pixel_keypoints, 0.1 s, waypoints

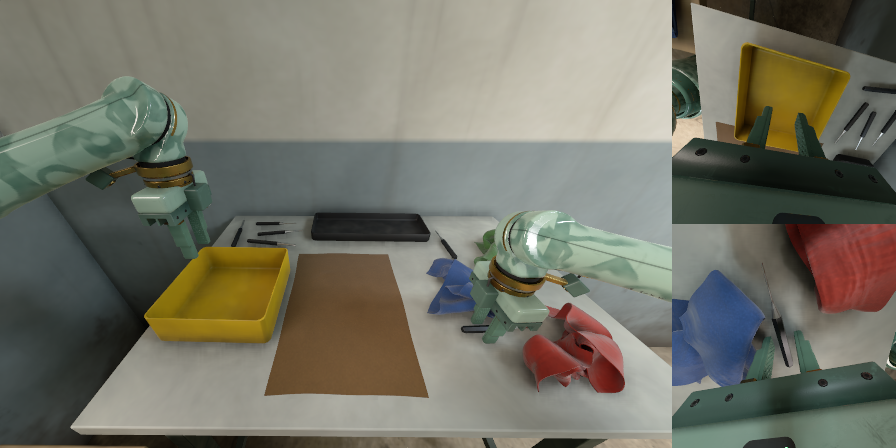R 282 197 428, 0 85 53, 3 53 -85, 29. L -253 37 406, -1 85 52, 0 -52 85, 33. Base. Head 0 32. Camera 1244, 0 -85 -52

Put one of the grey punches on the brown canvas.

R672585499640637494653668506 L336434503368516501352542500 B500500500 E499500
